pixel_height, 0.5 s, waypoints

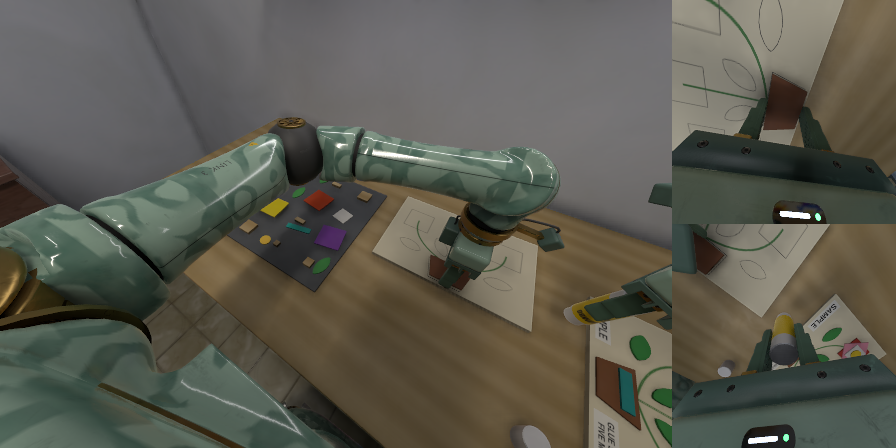R 370 303 119, 2 99 14, 95 -6 32, 29. L 217 384 220, 0 100 1, -54 1 -84, 45. Base. Head 32 49. Camera 413, 0 75 66, 100 0 0

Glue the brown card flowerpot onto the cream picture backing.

R610305111500500500490 L447271021500500500515 B500500500
